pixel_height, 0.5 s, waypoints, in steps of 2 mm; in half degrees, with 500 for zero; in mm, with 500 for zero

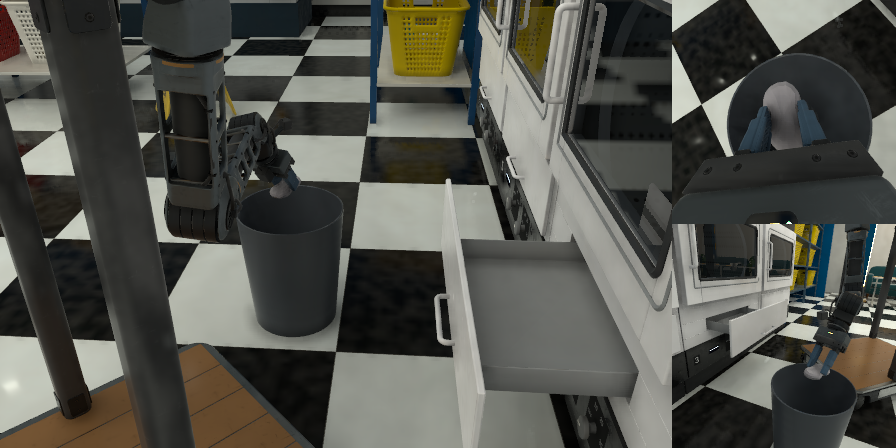R -136 641 1372, 28 80 54, 88 1 -47, 38. Camera 1030, -1 49 87, 100 2 0

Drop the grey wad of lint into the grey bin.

R286198171500500500499
